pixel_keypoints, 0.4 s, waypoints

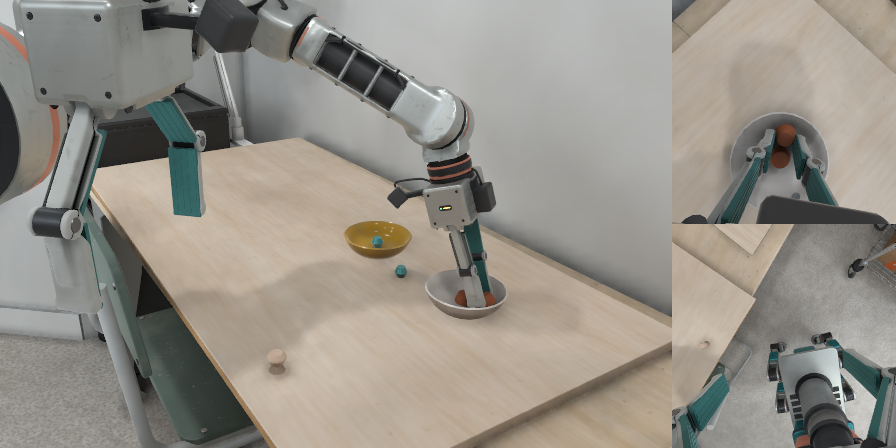R -140 23 457, -1 92 40, -22 39 -89, 144. L 215 99 947, 27 93 25, -47 35 -81, 26. Camera 521, 1 -92 -40

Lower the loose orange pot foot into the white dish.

R288300500358482504241635495 L624486500635609497646586503
